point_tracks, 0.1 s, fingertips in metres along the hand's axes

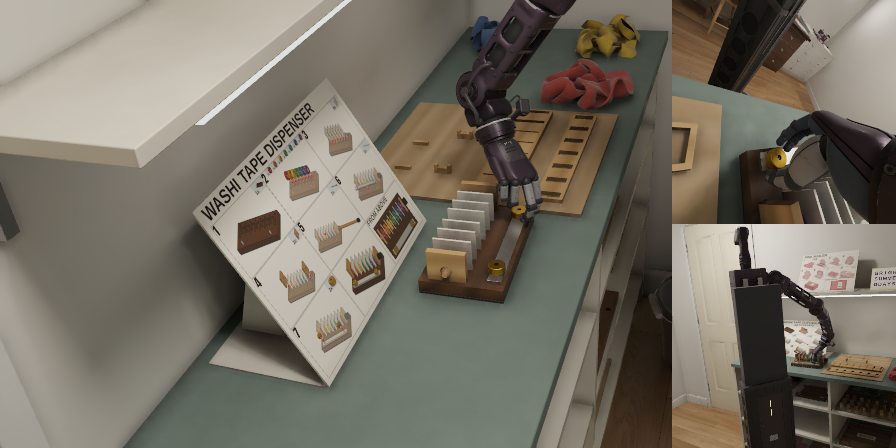R 298 -26 1362, 8 85 51, 40 44 -80, 33, tips 13 17 105, 20 62 105, 6 62 105, -8 34 53, -19 33 47. Base. Camera 785, -14 -84 -53
0: (520.6, 140.5, 1.300)
1: (508.9, 200.4, 1.383)
2: (527.6, 214.3, 1.341)
3 thumb: (0.013, 0.017, 0.105)
4 index: (0.020, 0.062, 0.105)
5 middle: (0.006, 0.062, 0.105)
6 ring: (-0.008, 0.034, 0.053)
7 little: (-0.019, 0.033, 0.047)
base: (0.000, 0.000, 0.000)

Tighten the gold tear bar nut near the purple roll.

0: (519.3, 140.0, 1.302)
1: (504.4, 203.8, 1.376)
2: (534.2, 210.8, 1.346)
6 ring: (-0.008, 0.034, 0.055)
7 little: (-0.018, 0.034, 0.047)
